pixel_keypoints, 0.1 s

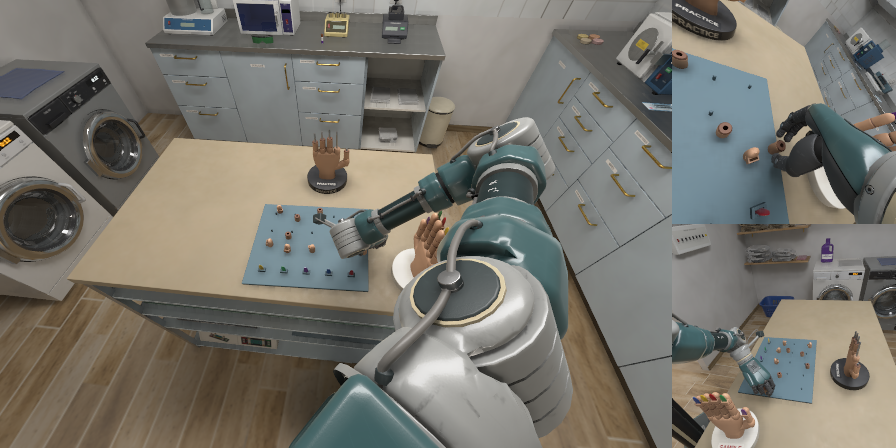R 85 69 795, 3 58 81, 59 -67 45, 26, tips 15 26 125, 24 67 125, 6 67 125, -10 40 66, -21 39 59. Base. Camera 718, 0 -60 -80

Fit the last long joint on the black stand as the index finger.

R530498500524540503531527498t500503500i500498500m500498500r500500499l500500500 B500500500
